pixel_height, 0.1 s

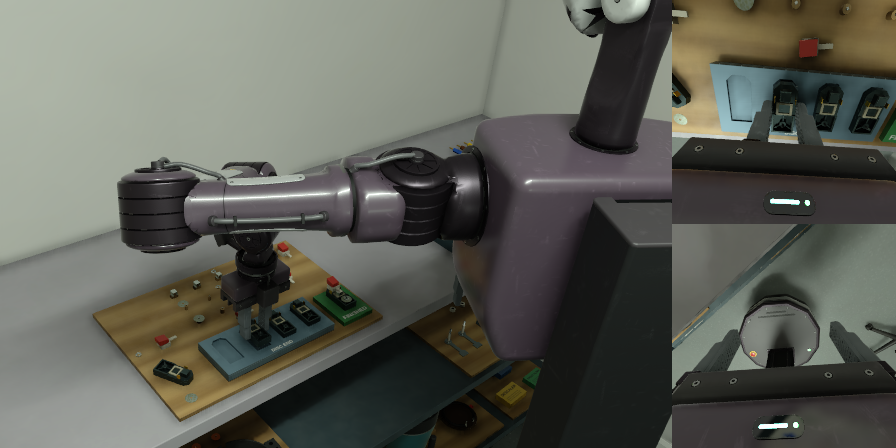R 366 846 1119, 0 100 0, 99 0 15, 110. L -72 839 979, 0 100 0, 76 0 65, 28. Base. Camera 888, 4 53 85, 100 -8 0

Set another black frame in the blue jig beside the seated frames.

R486296041500500500500 L253330041500500500496 B500500500
